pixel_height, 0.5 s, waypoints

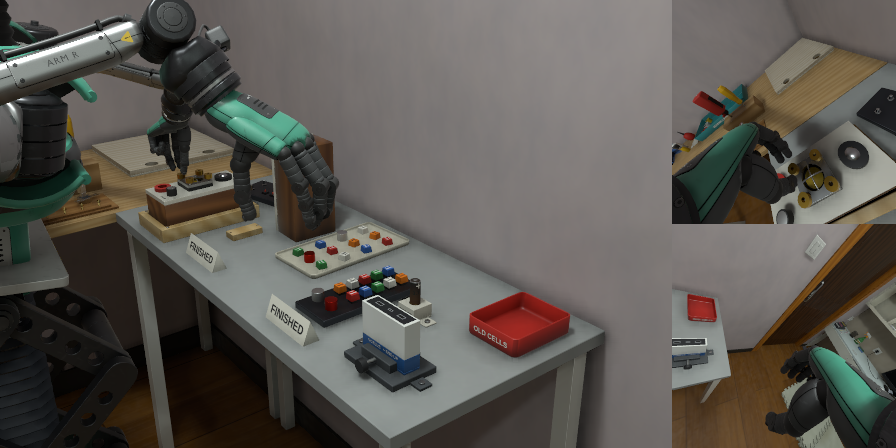R -67 302 767, 1 100 -1, 98 -1 -19, 60, tips 15 9 124, 21 84 125, 4 84 125, -12 85 122, -27 87 109. L -359 514 1588, 2 100 0, 57 -1 -82, 24, tips 15 -27 125, 24 -66 125, 7 -66 125, -10 -40 66, -21 -39 60. Base. Camera 645, -1 39 92, 100 3 0

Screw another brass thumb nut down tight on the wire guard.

R282209344500500500501t500499500i500500500m500500500r500500500l500500500 L179164131500456501501t500500500i500500500m500500500r500500500l500500500 B500500500
